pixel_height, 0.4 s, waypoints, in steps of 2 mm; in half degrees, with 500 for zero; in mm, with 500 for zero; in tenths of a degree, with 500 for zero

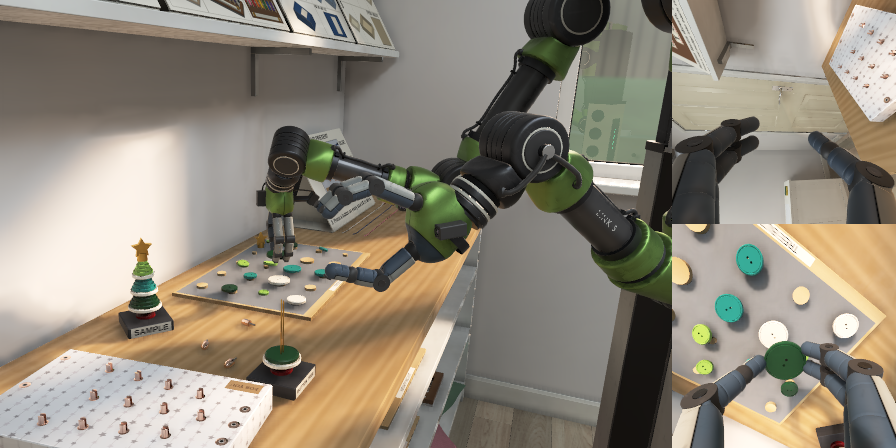R -111 375 1135, -1 100 1, 36 1 -93, 38, tips 0 -28 145, 12 27 146, -12 27 146. L 6 173 570, -96 13 -26, 13 99 3, 53, tips 0 35 145, 12 -35 146, -12 -35 146. Base. Camera 1265, 1 26 96, 100 -4 0

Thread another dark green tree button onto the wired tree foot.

R276258455499460499486t500515496i500488497m500486496 L335239546501501499501t500500500i500500500m500500500 B499500501
